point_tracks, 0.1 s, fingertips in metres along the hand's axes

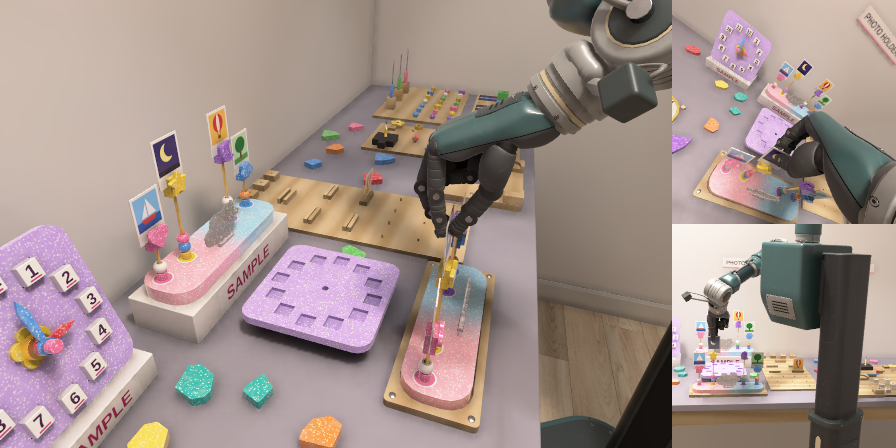R 115 -2 458, -10 84 53, -91 -29 28, 0, tips 15 40 124, 24 52 126, 6 53 125, -10 41 57, -22 41 52. Base. Camera 1255, 1 -85 -52
0: (481.8, 104.9, 0.394)
1: (458.8, 224.2, 0.455)
2: (439.3, 218.4, 0.461)
3 thumb: (0.015, 0.040, 0.124)
4 index: (0.024, 0.052, 0.126)
5 middle: (0.006, 0.053, 0.125)
6 ring: (-0.010, 0.041, 0.057)
7 little: (-0.022, 0.041, 0.052)
base: (0.000, 0.000, 0.000)

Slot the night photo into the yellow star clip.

0: (481.3, 111.2, 0.396)
1: (458.7, 229.0, 0.457)
2: (439.3, 223.2, 0.463)
3 thumb: (0.016, 0.050, 0.121)
4 index: (0.023, 0.046, 0.124)
5 middle: (0.006, 0.051, 0.123)
7 little: (-0.021, 0.040, 0.052)
